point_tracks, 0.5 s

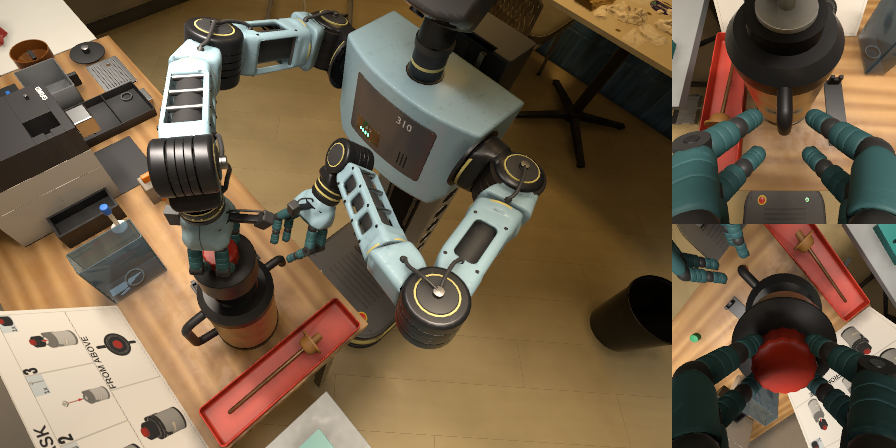R -184 44 637, -8 49 87, -3 87 -49, 32, tips 19 -24 130, 19 24 130, -19 25 130, -19 -25 130. L -95 45 817, -54 72 42, -66 -68 32, 34, tips 19 25 131, 19 -25 131, -19 -24 131, -19 25 131. Base. Camera 976, 8 -49 -87
0: (204.0, 211.7, 0.533)
1: (222.4, 236.2, 0.650)
2: (216.7, 265.5, 0.624)
3: (0.019, -0.024, 0.130)
4: (0.019, 0.024, 0.130)
5: (-0.019, 0.025, 0.130)
6: (-0.019, -0.025, 0.130)
10: (319.5, 201.1, 0.766)
11: (280.3, 235.8, 0.825)
12: (296.8, 254.3, 0.808)
13: (0.019, 0.025, 0.131)
14: (0.019, -0.025, 0.131)
15: (-0.019, -0.024, 0.131)
16: (-0.019, 0.025, 0.131)
base: (0.000, 0.000, 0.000)

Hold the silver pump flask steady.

0: (209.2, 223.7, 0.562)
1: (225.1, 249.1, 0.675)
2: (221.3, 269.0, 0.657)
3: (0.017, 0.001, 0.121)
4: (0.025, -0.016, 0.107)
5: (-0.013, -0.016, 0.106)
6: (-0.013, 0.016, 0.104)
10: (311.5, 211.6, 0.777)
11: (274.9, 246.7, 0.836)
12: (288.2, 262.0, 0.821)
13: (0.019, 0.021, 0.131)
14: (0.019, -0.022, 0.131)
15: (-0.019, -0.021, 0.131)
16: (-0.019, 0.022, 0.131)
